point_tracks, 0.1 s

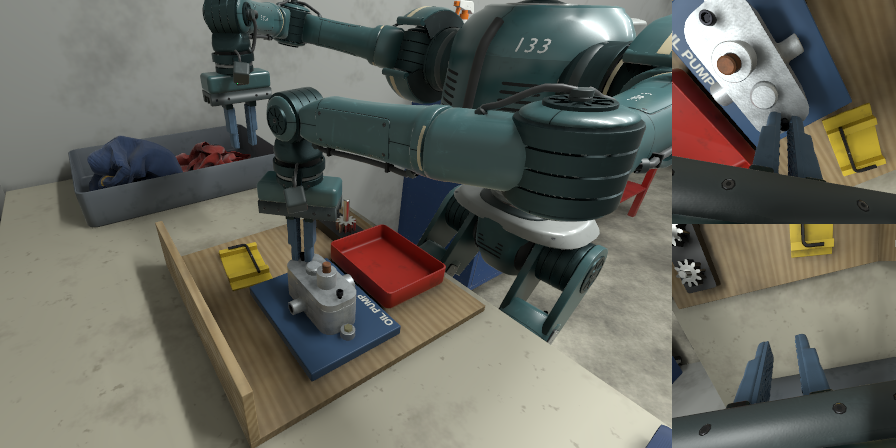R -175 -160 719, 0 86 52, -83 28 -48, 24. L -51 43 582, -1 86 51, -98 -11 17, 9. Base. Camera 432, 1 -86 -51
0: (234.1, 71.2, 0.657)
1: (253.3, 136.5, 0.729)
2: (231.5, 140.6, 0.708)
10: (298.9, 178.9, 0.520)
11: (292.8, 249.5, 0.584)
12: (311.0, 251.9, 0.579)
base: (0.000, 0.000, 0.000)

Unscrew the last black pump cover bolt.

0: (234.1, 71.2, 0.656)
1: (253.3, 136.5, 0.729)
2: (231.5, 140.6, 0.708)
10: (299.0, 179.1, 0.520)
11: (293.8, 250.1, 0.583)
12: (310.5, 252.2, 0.579)
